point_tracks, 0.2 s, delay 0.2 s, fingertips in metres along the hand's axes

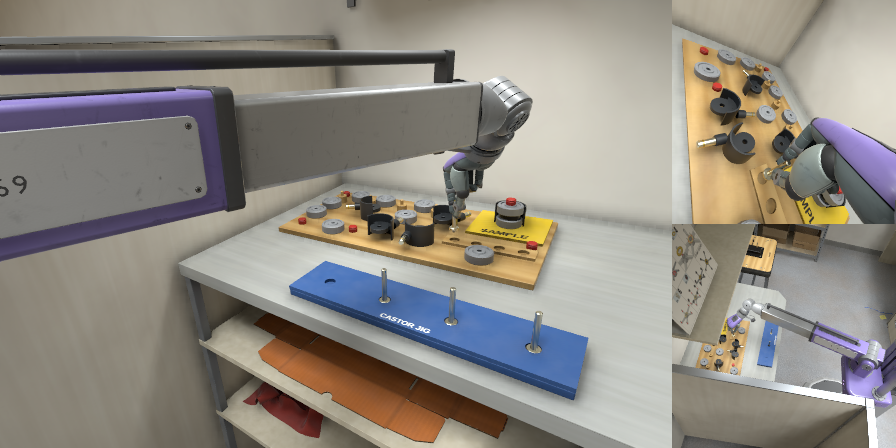R 228 -27 759, 6 92 39, -7 -38 92, 0, tips 16 41 122, 17 59 122, 6 35 81, -8 29 69, -16 31 60. Base. Camera 365, -7 -92 -39
0: (458.5, 146.0, 0.712)
1: (456.9, 210.7, 0.749)
2: (453.2, 207.1, 0.768)
3 thumb: (0.016, 0.041, 0.122)
4 index: (0.017, 0.059, 0.122)
5 middle: (0.006, 0.035, 0.081)
6 ring: (-0.008, 0.029, 0.069)
7 little: (-0.016, 0.031, 0.060)
base: (0.000, 0.000, 0.000)

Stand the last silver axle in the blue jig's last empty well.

0: (424.0, 140.7, 0.674)
1: (424.8, 209.2, 0.711)
2: (420.6, 205.5, 0.729)
3 thumb: (0.017, 0.050, 0.119)
4 index: (0.017, 0.053, 0.121)
5 middle: (0.007, 0.034, 0.077)
6 ring: (-0.008, 0.028, 0.066)
7 little: (-0.016, 0.031, 0.059)
